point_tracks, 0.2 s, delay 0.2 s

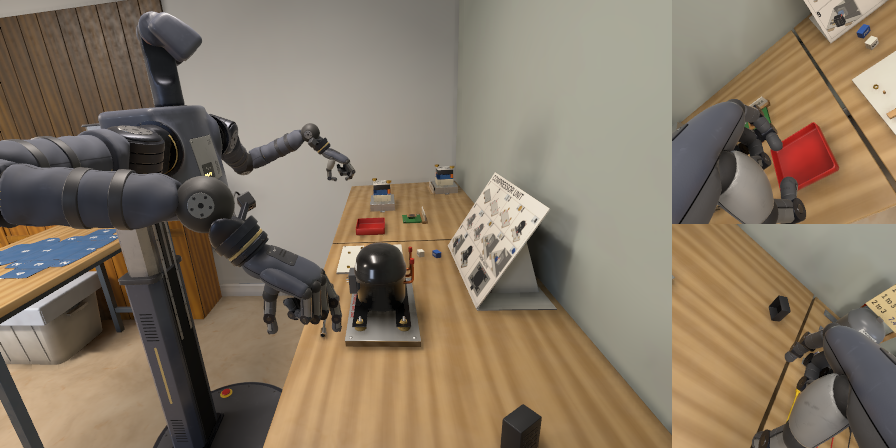R -46 148 535, 9 94 32, 99 -6 -10, 55, tips 15 -1 124, 15 94 125, 6 43 74, -10 40 66, -21 39 59. L 21 -167 1439, 9 94 32, -99 6 10, 17, tips 17 -24 107, 17 -70 108, 6 -43 74, -10 -40 66, -21 -39 59. Base. Camera 538, -8 -94 -32
0: (293.4, 248.4, 0.496)
1: (278.5, 324.3, 0.538)
2: (328.6, 322.8, 0.531)
3: (0.015, -0.001, 0.124)
4: (0.015, 0.094, 0.125)
5: (0.006, 0.043, 0.074)
6: (-0.010, 0.040, 0.066)
7: (-0.021, 0.039, 0.059)
10: (337.7, 150.1, 1.401)
11: (335.6, 181.0, 1.441)
12: (345.0, 180.3, 1.437)
13: (0.017, -0.024, 0.107)
14: (0.017, -0.070, 0.108)
15: (0.006, -0.043, 0.074)
16: (-0.010, -0.040, 0.066)
17: (-0.021, -0.039, 0.059)
base: (0.000, 0.000, 0.000)

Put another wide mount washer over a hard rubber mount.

0: (293.0, 248.1, 0.495)
1: (278.3, 324.1, 0.538)
2: (328.4, 322.4, 0.531)
4: (0.014, 0.095, 0.125)
5: (0.006, 0.044, 0.074)
10: (337.7, 150.1, 1.401)
11: (335.6, 181.0, 1.441)
12: (344.9, 180.4, 1.437)
16: (-0.010, -0.041, 0.066)
base: (0.000, 0.000, 0.211)
